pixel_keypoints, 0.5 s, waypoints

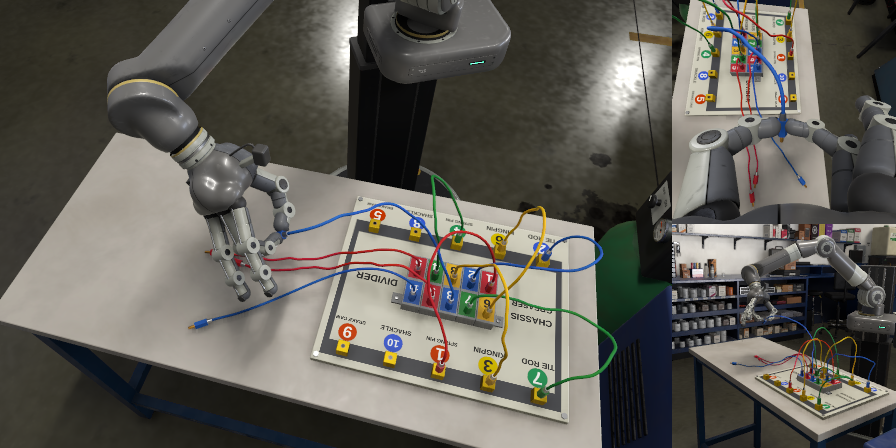R -86 19 788, 59 65 48, -33 73 -60, 4, tips 0 -16 158, 30 100 173, 0 11 160, -30 101 173. Base. Camera 919, 0 -56 -83

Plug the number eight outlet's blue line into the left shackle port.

R431362643484433569477442575t500515491i500496503m500475482r500494502 B500500500
